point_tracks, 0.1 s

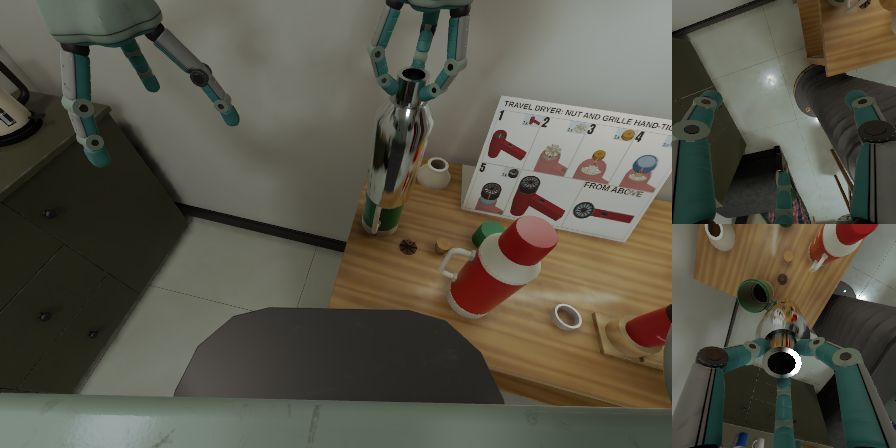R 99 -185 374, 0 58 82, -36 76 -54, 35, tips 0 -28 146, 21 12 146, -21 12 146. L -208 -131 343, 0 57 82, 100 1 -1, 142, tips 0 82 147, 71 -41 147, -71 -41 147. Base. Camera 656, 0 -57 -82
0: (437.9, -41.8, 0.276)
1: (415.3, 70.9, 0.389)
2: (406.2, 91.7, 0.359)
3: (0.000, -0.028, 0.146)
4: (0.021, 0.012, 0.146)
5: (-0.021, 0.012, 0.146)
10: (90.1, -11.7, 0.245)
11: (228.0, 114.1, 0.342)
12: (93.0, 112.7, 0.344)
13: (0.000, 0.082, 0.147)
14: (0.071, -0.041, 0.147)
15: (-0.071, -0.041, 0.147)
base: (0.000, 0.000, 0.000)

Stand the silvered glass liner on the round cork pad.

0: (438.4, -59.4, 0.313)
1: (415.1, 49.6, 0.423)
2: (412.7, 62.8, 0.401)
3: (0.000, -0.013, 0.140)
4: (0.000, 0.000, 0.135)
5: (-0.001, 0.000, 0.135)
10: (90.7, -11.7, 0.245)
11: (228.2, 113.9, 0.342)
12: (93.4, 112.5, 0.344)
base: (0.000, 0.000, -0.001)
